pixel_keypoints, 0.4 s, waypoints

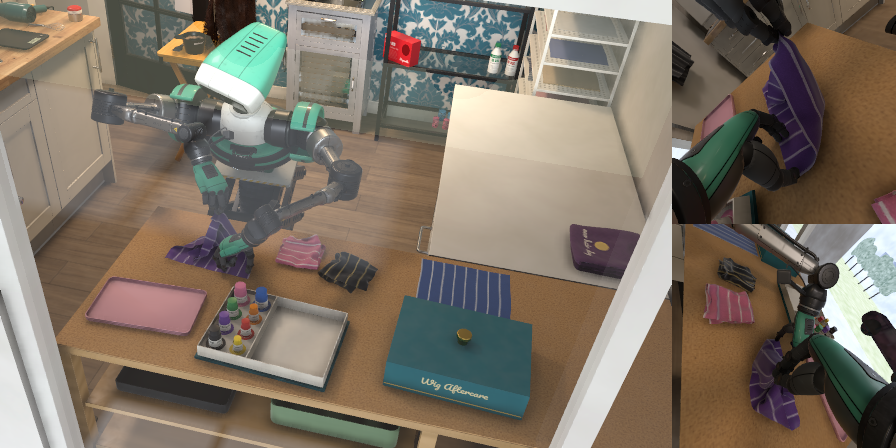R -328 -43 1823, -7 80 59, 60 51 -62, 0, tips 16 41 125, 24 47 124, 9 51 126, -10 43 56, -22 42 51. L -274 120 1799, -3 80 60, 97 16 -18, 50, tips 15 -14 124, 23 -79 125, 6 -79 125, -10 -40 66, -21 -39 59. Base. Camera 1993, 7 -80 -59

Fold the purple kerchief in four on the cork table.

Rt501523490i497493497m497489494r500500500l500500500 L398513500410566501393562499t500488500i500511500m500511500r500500500l501500500 B500500500
